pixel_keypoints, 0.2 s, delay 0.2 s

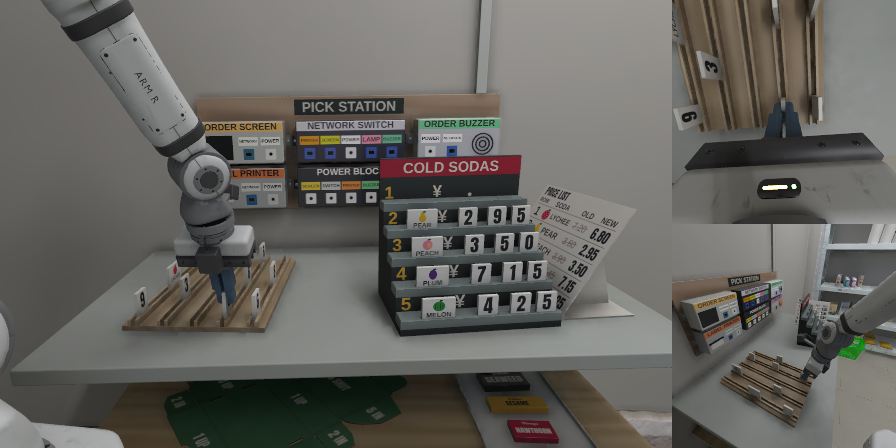R -179 115 732, 3 84 54, 100 0 -6, 4. Camera 337, -1 -97 -24

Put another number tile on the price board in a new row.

R375471485383567487394567487
